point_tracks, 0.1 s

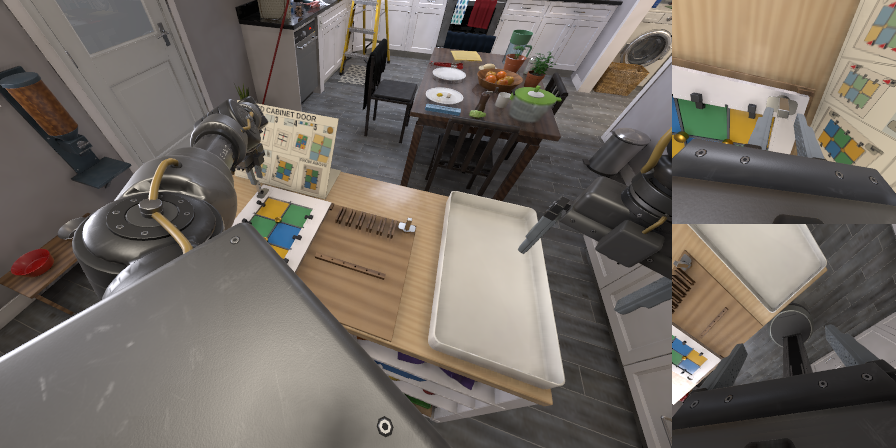R 319 64 349, 0 64 77, 67 57 -48, 110. L -294 -169 964, 0 64 77, 35 -72 60, 30. Base. Head 48 50. Camera 1613, 0 -64 -77
0: (657.5, 209.5, 0.257)
1: (523.5, 241.4, 0.380)
2: (631.5, 305.6, 0.318)
10: (247.0, 149.5, 0.872)
11: (259.1, 173.1, 0.979)
12: (251.8, 181.5, 0.949)
base: (0.000, 0.000, 0.000)
head: (0.839, 0.872)

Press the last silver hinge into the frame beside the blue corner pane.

0: (658.7, 210.2, 0.257)
1: (524.1, 241.8, 0.380)
2: (632.3, 306.2, 0.318)
10: (258.7, 147.7, 0.848)
11: (270.4, 172.4, 0.954)
12: (261.7, 180.5, 0.926)
head: (0.837, 0.872)
